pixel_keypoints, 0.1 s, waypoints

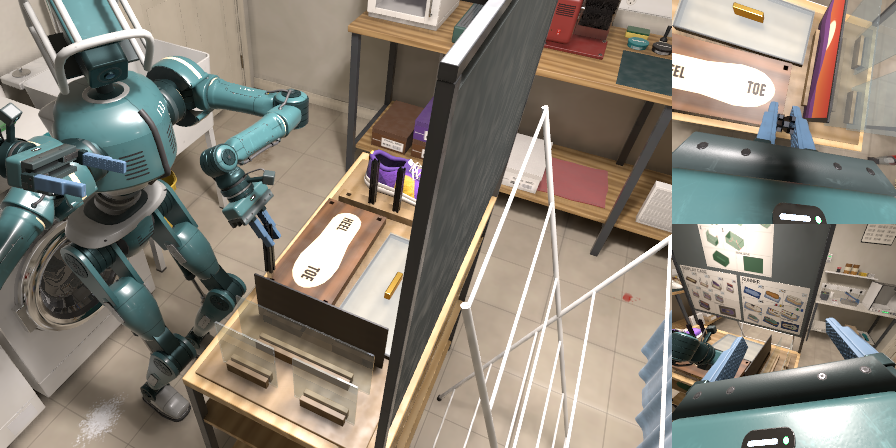R -383 -76 845, 98 21 -7, -15 39 -91, 110. L -145 31 1175, 48 78 39, -45 60 -66, 18. Base. Camera 1028, 2 -73 -69

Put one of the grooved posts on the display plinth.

R195407500 L406460505433527510438518500 B500500500
